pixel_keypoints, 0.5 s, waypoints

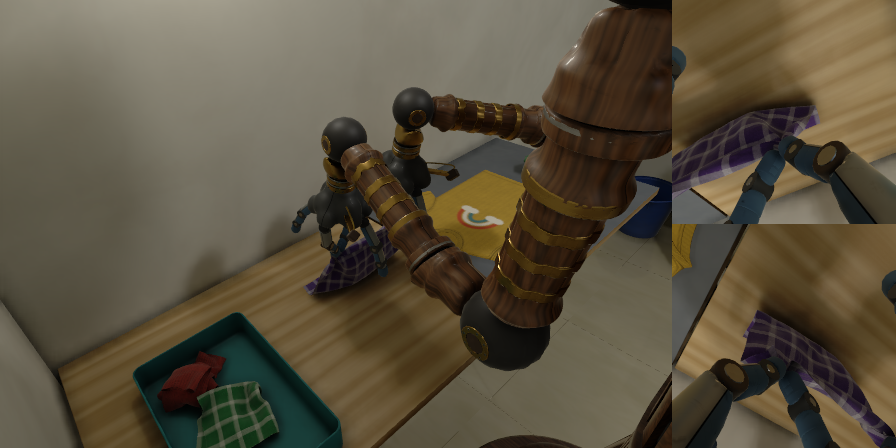R 142 -22 1063, -4 73 68, -86 32 -40, 0, tips 0 -11 181, 116 0 177, 0 7 181, -116 0 177. L 4 54 985, -4 73 68, -54 56 -63, 0, tips 0 7 180, 116 0 177, 1 -11 180, -116 0 177. Base. Camera 778, -8 -82 -57

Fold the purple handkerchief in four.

R584478496585537487577543485t500535474i500500500m500452460r499500499 L523527496521594485526585486t500466474i501500500m500547460r500500500 B500500500
